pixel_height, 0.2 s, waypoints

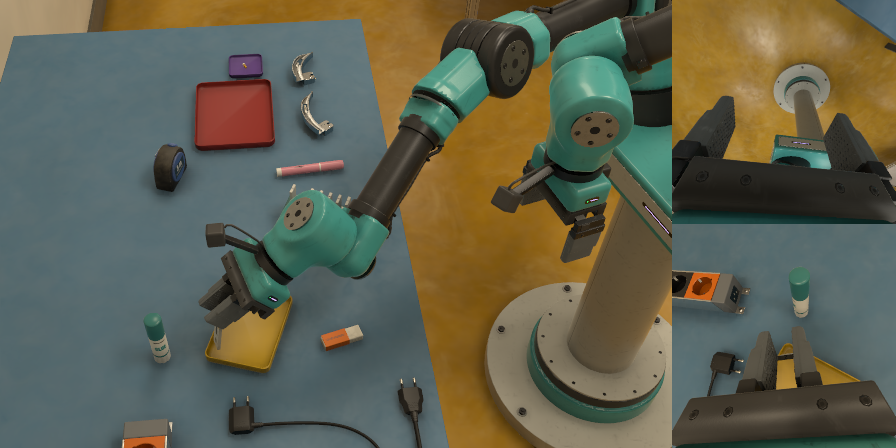R -162 926 671, -75 59 -31, -38 0 92, 19. L 285 761 694, 0 100 0, -35 0 94, 94. Camera 1030, 1 74 67, 100 -1 0

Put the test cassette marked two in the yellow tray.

R215309104500500500497 L554221269
